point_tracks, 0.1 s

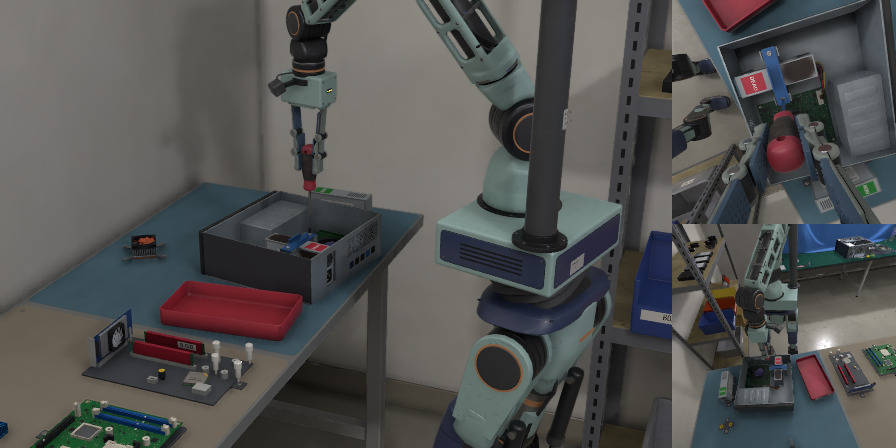R -54 -127 2106, -1 92 39, -85 -21 49, 29. Base. Camera 945, 0 -92 -38
0: (307.7, 101.9, 2.059)
1: (318.0, 162.0, 2.094)
2: (297.8, 157.5, 2.117)
base: (0.000, 0.000, 0.000)

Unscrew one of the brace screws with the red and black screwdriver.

0: (308.4, 103.9, 2.060)
1: (318.2, 162.1, 2.105)
2: (298.6, 161.5, 2.107)
